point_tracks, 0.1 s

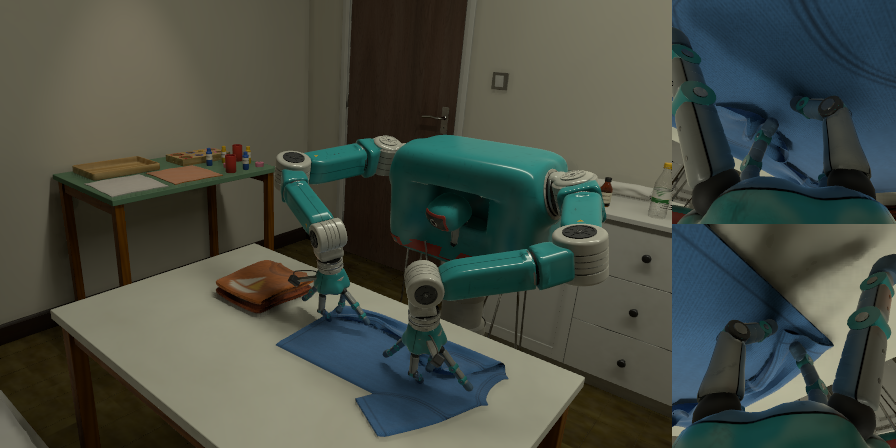R -5 215 1303, 6 89 45, 61 -39 69, 22, tips 0 -18 124, 92 0 112, 0 17 123, -96 0 108. L 178 299 1082, 8 88 46, -60 41 -68, 22, tips 0 18 123, 95 0 110, 0 -18 123, -90 0 114. Base. Camera 655, 3 -94 -33
0: (329.7, 269.7, 1.248)
1: (327.6, 316.3, 1.288)
2: (338.3, 307.5, 1.317)
3: (0.000, -0.018, 0.124)
4: (0.092, 0.000, 0.112)
5: (0.000, 0.017, 0.123)
6: (-0.096, 0.000, 0.108)
10: (423.1, 323.8, 1.027)
11: (418.4, 377.8, 1.067)
12: (428.7, 365.2, 1.096)
13: (0.000, 0.018, 0.123)
14: (0.095, 0.000, 0.110)
15: (0.000, -0.018, 0.123)
16: (-0.090, 0.000, 0.114)
base: (0.000, 0.000, 0.000)

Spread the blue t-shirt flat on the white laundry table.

0: (326.6, 270.3, 1.238)
1: (324.5, 317.3, 1.278)
2: (335.4, 308.4, 1.307)
4: (0.095, 0.000, 0.108)
10: (420.0, 324.9, 1.018)
11: (415.2, 379.4, 1.058)
12: (425.8, 366.6, 1.087)
13: (0.000, 0.019, 0.123)
14: (0.096, 0.000, 0.109)
16: (-0.094, 0.000, 0.110)
